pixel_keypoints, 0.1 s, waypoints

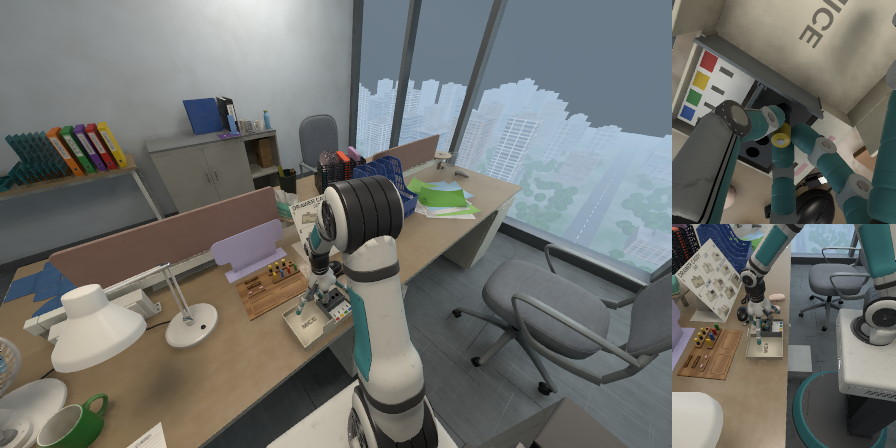R -47 280 854, 5 83 56, -32 -52 80, 11, tips 0 -13 147, 102 -33 138, 8 10 147, -9 11 147, -101 -33 138. Base. Camera 1550, 0 -80 -60

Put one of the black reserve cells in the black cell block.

R484578506488612513486607502t500504497i500500500m499498500r502496498l499500500 B500500500
